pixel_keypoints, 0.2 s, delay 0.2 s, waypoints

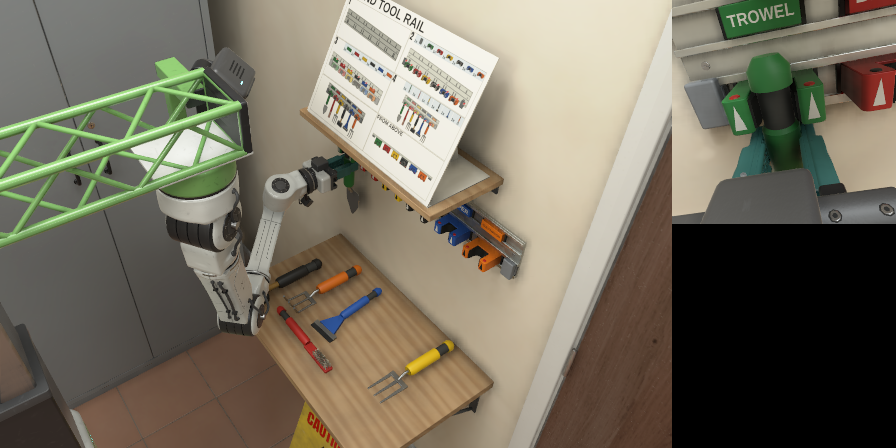R 37 -167 1682, 82 -39 42, 58 55 -61, 30. Base. Camera 1375, 0 -74 -68

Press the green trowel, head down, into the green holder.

R476429500505398503519416497 B500500500
